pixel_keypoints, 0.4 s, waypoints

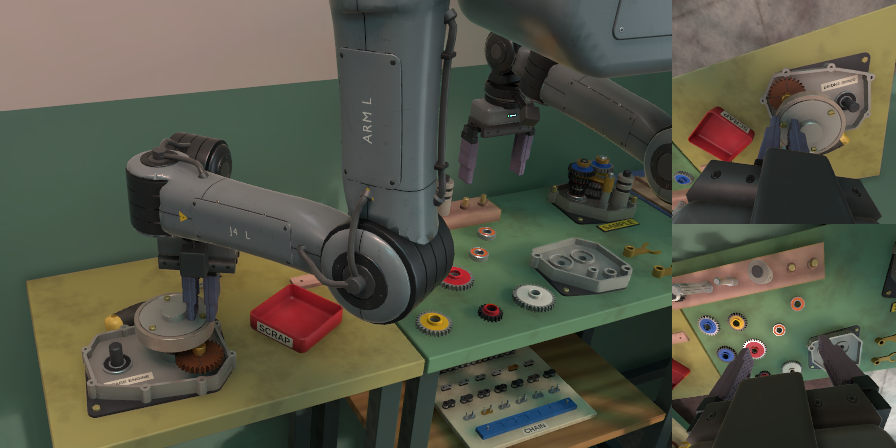R 264 -91 1249, -5 87 50, 91 -16 38, 94. L -177 111 976, -6 87 50, -100 -6 0, 14. Base. Camera 682, 5 -87 -50

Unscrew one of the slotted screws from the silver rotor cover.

R666318500 L363510501358625501374628500 B500500500
